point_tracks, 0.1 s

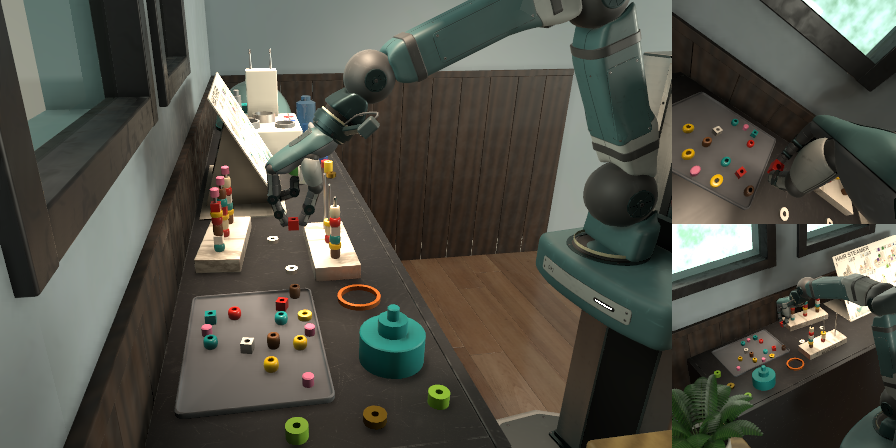R -65 -10 819, -1 96 29, -100 1 -4, 4, tips 15 33 124, 16 59 125, 7 45 63. Base. Camera 454, 0 -92 -39
0: (290.8, 137.5, 0.785)
1: (300.0, 216.6, 0.820)
2: (284.3, 216.7, 0.819)
3: (0.015, 0.033, 0.124)
4: (0.016, 0.059, 0.125)
5: (0.007, 0.045, 0.063)
base: (0.000, 0.000, 0.000)

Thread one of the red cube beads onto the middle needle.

0: (302.6, 116.6, 0.822)
1: (309.7, 193.1, 0.856)
2: (297.2, 193.0, 0.857)
3: (0.016, 0.043, 0.121)
4: (0.018, 0.050, 0.122)
